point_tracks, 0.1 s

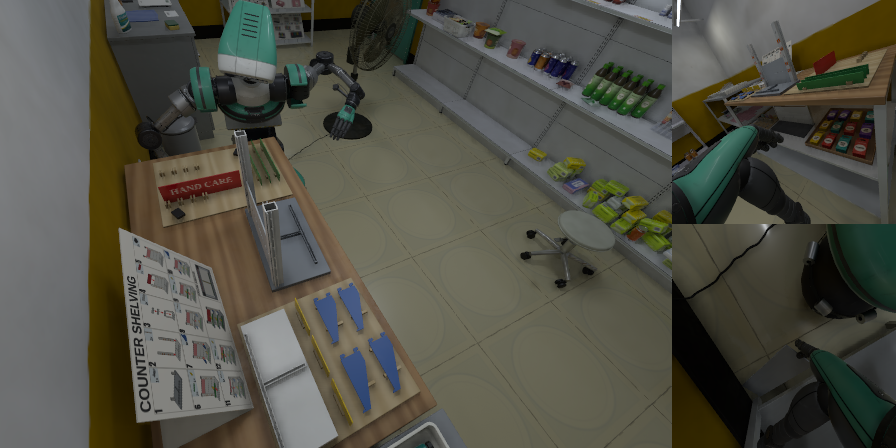R -805 -29 1720, -54 84 6, 35 16 92, 96, tips 16 -12 123, 26 143 98, 5 135 116, -18 145 98, -40 123 85. L -8 -435 1475, -43 75 51, 13 -50 85, 96, tips 15 12 123, 21 -106 124, 4 -106 125, -13 -107 122, -28 -104 102. Base. Camera 1582, 9 -66 -75
0: (201.1, 199.5, 1.713)
1: (181.6, 215.9, 1.666)
2: (197.9, 219.6, 1.773)
3: (0.016, -0.012, 0.123)
4: (0.026, 0.143, 0.098)
5: (0.005, 0.135, 0.116)
6: (-0.018, 0.145, 0.098)
7: (-0.040, 0.123, 0.085)
10: (344.5, 108.0, 1.414)
11: (335.0, 128.7, 1.525)
12: (331.6, 134.7, 1.425)
13: (0.015, 0.012, 0.123)
14: (0.021, -0.106, 0.124)
15: (0.004, -0.106, 0.125)
16: (-0.013, -0.107, 0.122)
17: (-0.028, -0.104, 0.102)
base: (0.000, 0.000, 0.000)

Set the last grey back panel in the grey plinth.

0: (199.2, 199.7, 1.703)
1: (179.1, 215.7, 1.653)
2: (195.4, 219.9, 1.761)
3: (0.015, -0.012, 0.123)
4: (0.026, 0.144, 0.096)
5: (0.006, 0.125, 0.122)
10: (344.5, 108.0, 1.414)
11: (334.9, 128.6, 1.524)
12: (331.6, 134.7, 1.425)
